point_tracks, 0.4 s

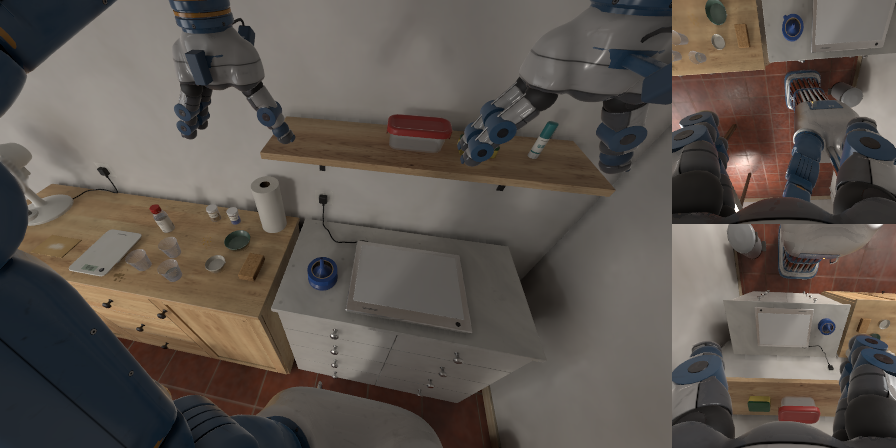R 222 -81 277, 0 69 72, -98 -15 14, 115, tips 0 -72 116, 15 70 117, -15 70 117. L -144 -143 377, 0 68 73, 98 15 -14, 115, tips 0 72 116, 15 -71 117, -15 -71 117. Camera 872, 0 -69 -72
0: (637.4, -0.1, 0.191)
1: (614.8, 154.3, 0.268)
2: (476.7, 141.0, 0.287)
3: (0.000, -0.072, 0.116)
4: (0.015, 0.070, 0.117)
5: (-0.015, 0.070, 0.117)
10: (205.3, 21.1, 0.289)
11: (279.7, 129.1, 0.367)
12: (193.6, 120.2, 0.386)
13: (0.000, 0.072, 0.116)
14: (0.015, -0.071, 0.117)
15: (-0.015, -0.071, 0.117)

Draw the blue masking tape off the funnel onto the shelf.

0: (530.0, 77.8, 0.266)
1: (539.9, 190.6, 0.328)
2: (430.8, 168.2, 0.363)
10: (221.8, 89.5, 0.344)
11: (285.8, 167.6, 0.426)
12: (217.5, 152.4, 0.458)
